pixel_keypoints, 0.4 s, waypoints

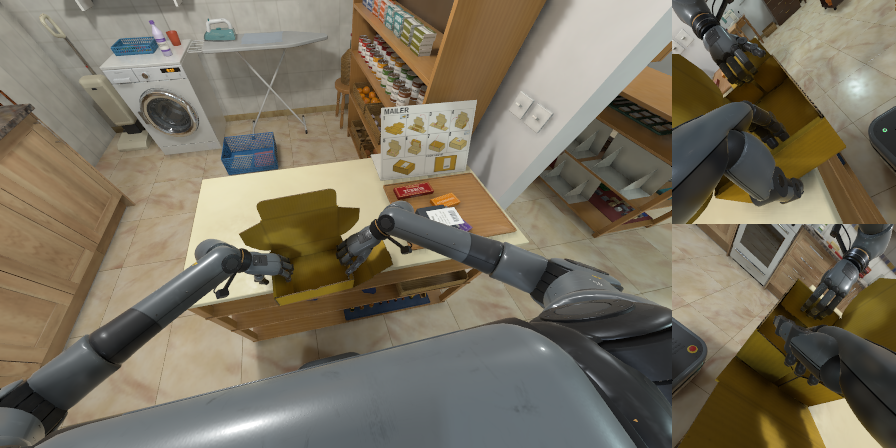R 71 118 746, -2 57 82, -97 19 -15, 0, tips 67 95 79, 27 73 101, 6 75 107, -15 70 101. L -193 177 716, 1 57 82, -97 21 -14, 51, tips 17 -17 124, 27 -84 125, 6 -85 125, -16 -80 121. Base. Head -12 55. Camera 1580, 0 -58 -82

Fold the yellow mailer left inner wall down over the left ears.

R524526505523551504517553504t499500500i500501501m500500500r500501501 L430559514430586512449579511t500495500i500500500m500499500r500500500 B500500500 E499499
